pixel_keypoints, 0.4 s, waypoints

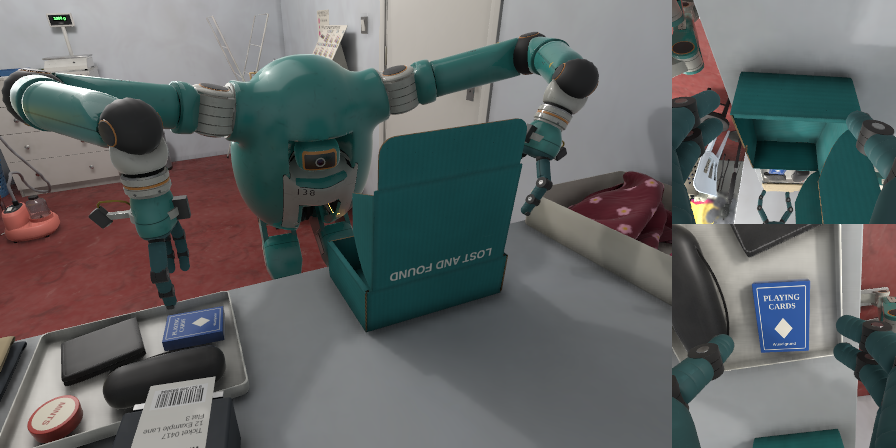R -250 85 619, 4 89 46, -23 -44 87, 77, tips 0 -48 146, 12 47 147, -12 47 147. L 331 -55 785, -42 87 25, 35 42 -84, 96, tips 0 58 146, 12 -56 147, -12 -56 147. Base. Camera 1238, -4 -89 -46

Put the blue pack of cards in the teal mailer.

R330500524343631520350575523i500501500m500500500 L701372500689472503649442497t500500500i500500500m500500500 B500500500
